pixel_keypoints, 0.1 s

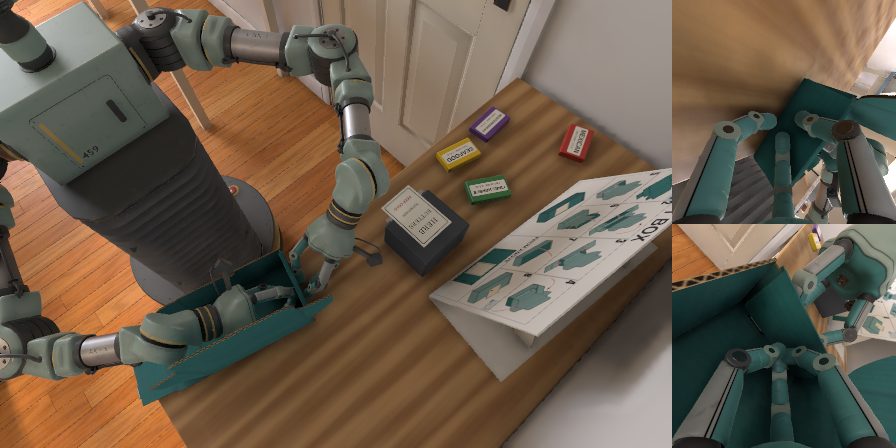R -86 135 802, 82 -21 54, 58 38 -72, 0, tips 0 -6 145, -2 5 143, -9 -2 146. L -55 112 808, -42 80 43, 21 55 -81, 21, tips 0 23 148, 16 -9 146, -11 -8 145. Base. Camera 804, -7 -42 -90

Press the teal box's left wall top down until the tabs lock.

R404625504455585518470607483t500526483i477481476m536486470 L486520502462608491459574515t500496499i500500500m458493507 B500500500
